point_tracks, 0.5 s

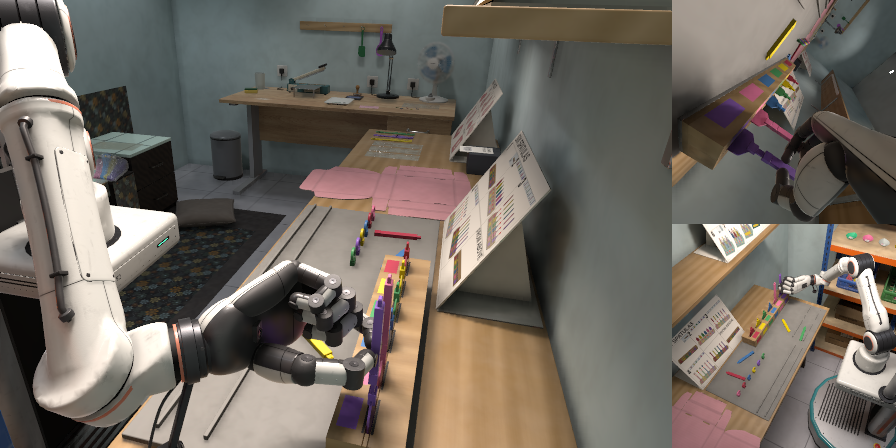R 51 140 522, 97 13 -20, 24 -41 88, 1, tips 25 50 154, 26 81 157, 9 64 89, -14 61 80, -31 59 72. Base. Camera 1315, 3 -91 -42
0: (279.1, 329.2, 0.546)
1: (379.2, 354.5, 0.513)
2: (382.0, 342.3, 0.532)
3: (0.025, 0.050, 0.154)
4: (0.026, 0.081, 0.157)
5: (0.009, 0.064, 0.089)
6: (-0.014, 0.061, 0.080)
7: (-0.031, 0.059, 0.072)
base: (0.000, 0.000, 0.000)

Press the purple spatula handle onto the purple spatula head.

0: (278.7, 333.1, 0.548)
1: (378.4, 358.2, 0.516)
2: (381.1, 346.6, 0.533)
3: (0.027, 0.065, 0.147)
4: (0.029, 0.067, 0.149)
5: (0.009, 0.063, 0.089)
6: (-0.015, 0.061, 0.079)
7: (-0.030, 0.059, 0.073)
